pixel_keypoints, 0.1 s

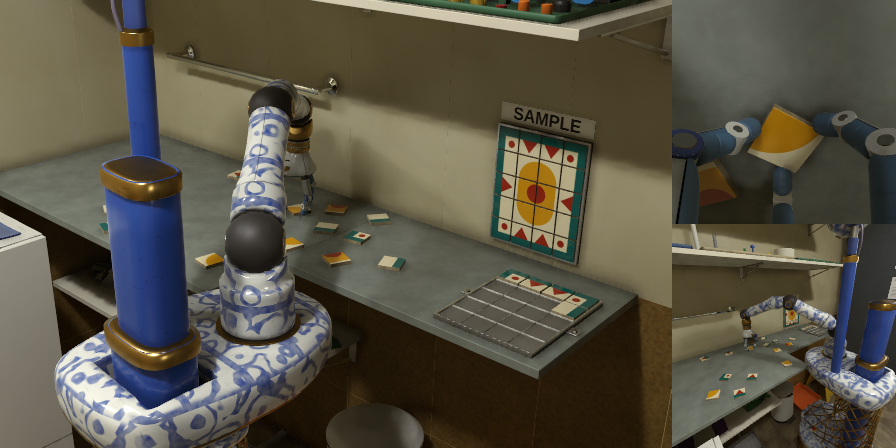R -94 -45 2206, 0 92 39, -46 -34 82, 50, tips 0 -30 146, 32 17 146, -30 16 146. Base. Camera 838, 1 -92 -39

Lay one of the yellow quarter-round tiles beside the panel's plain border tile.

R461399498467472501458461495t500503498i490497498m511498497
